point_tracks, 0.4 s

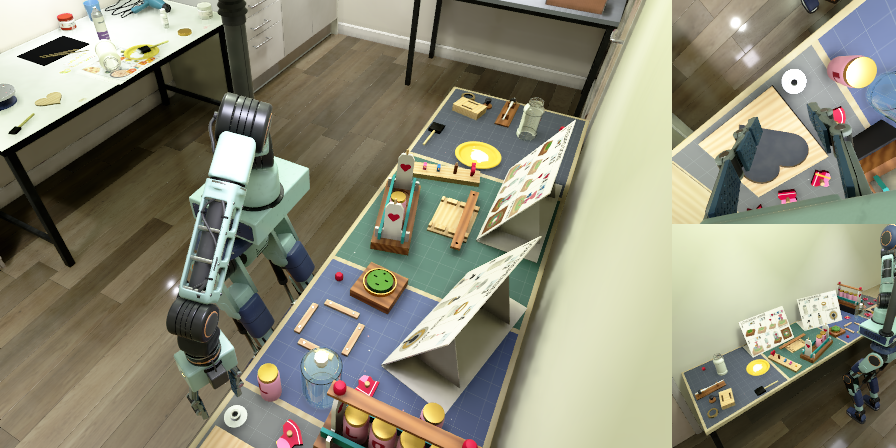R -242 361 1024, -1 72 69, 77 -44 46, 66. Base. Camera 1141, 1 -72 -70
0: (208.4, 367.5, 0.941)
1: (199.5, 410.0, 1.004)
2: (236.1, 385.2, 1.044)
base: (0.000, 0.000, 0.000)

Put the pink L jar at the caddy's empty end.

0: (220.2, 358.4, 0.960)
1: (211.3, 401.5, 1.023)
2: (245.7, 376.0, 1.065)
